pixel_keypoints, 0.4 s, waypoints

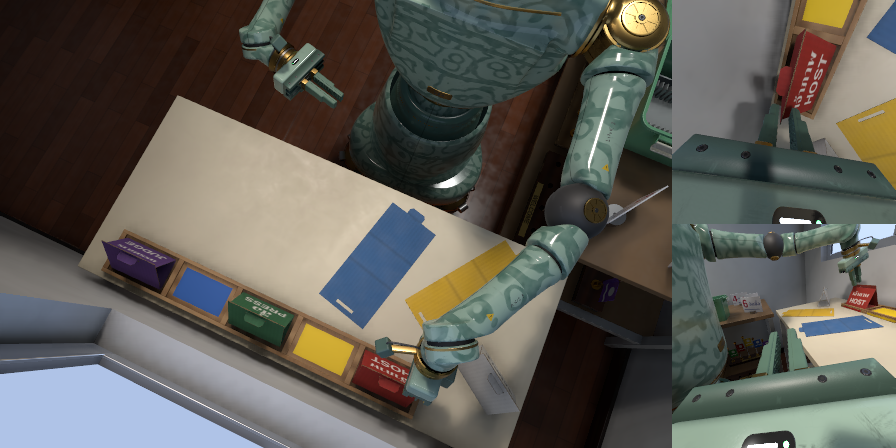R -3 -261 1019, 77 62 -14, -63 73 -27, 12. L 139 293 896, -15 58 80, 37 -72 59, 16. Base. Camera 1062, 0 -23 -97

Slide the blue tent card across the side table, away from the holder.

R454262500 L592657479572669490565695494 B500500500
